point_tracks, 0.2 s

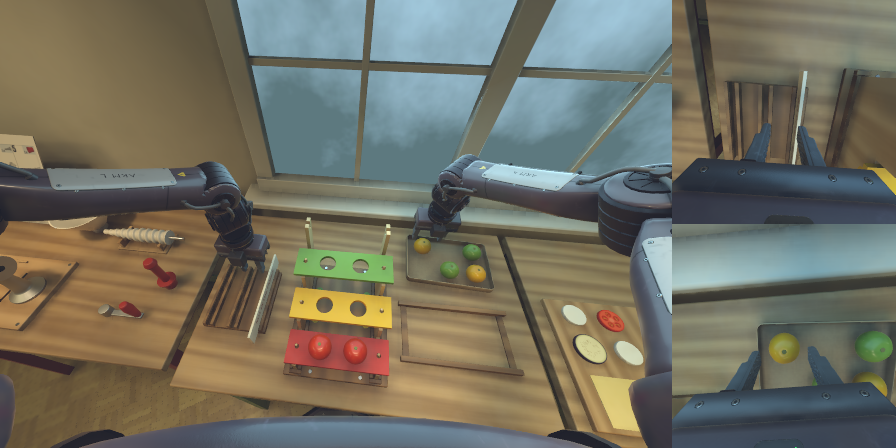R 279 37 803, 2 50 87, 99 8 -7, 64. L -218 113 689, 0 64 77, 99 10 -8, 36. Base. Head 0 50. Camera 723, 0 -64 -77
0: (438.6, 214.4, 0.699)
1: (412.1, 233.9, 0.806)
2: (440.1, 236.1, 0.800)
10: (239.0, 239.1, 0.597)
11: (262.2, 267.3, 0.687)
12: (241.8, 264.9, 0.692)
base: (0.000, 0.000, 0.000)
head: (0.000, 0.873)

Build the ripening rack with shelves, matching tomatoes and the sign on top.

0: (436.9, 218.4, 0.711)
1: (411.0, 237.2, 0.818)
2: (438.5, 239.3, 0.812)
head: (0.002, 0.873)
